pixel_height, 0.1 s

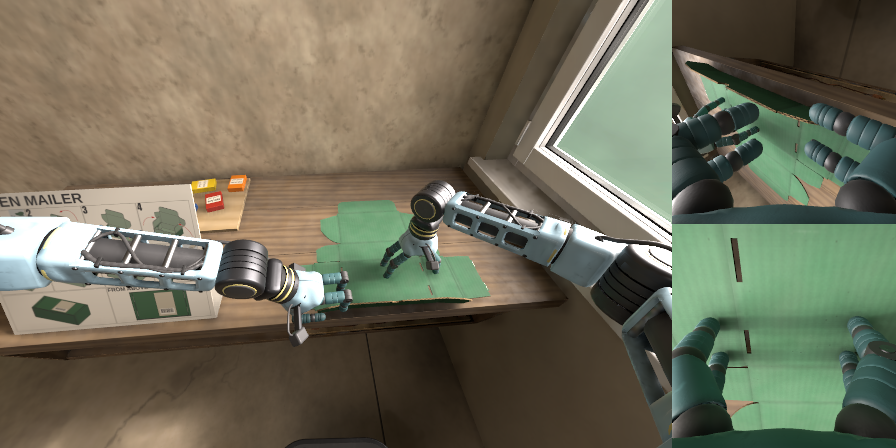R 194 537 385, 0 100 0, -99 0 -11, 112, tips 19 -65 131, 19 64 131, -19 64 131, -19 -65 131. L -1 473 243, 61 78 15, -78 62 -6, 37, tips 19 27 111, 19 -27 111, -19 -27 111, -19 26 111. Base. Head -1 45. Camera 551, 0 70 71, 100 0 0

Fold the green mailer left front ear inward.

R408269000500500500486t501505502i500491503m500496501r500505502 L335303055500501501501t500500500i500500500m500500500r500501500 B500500500
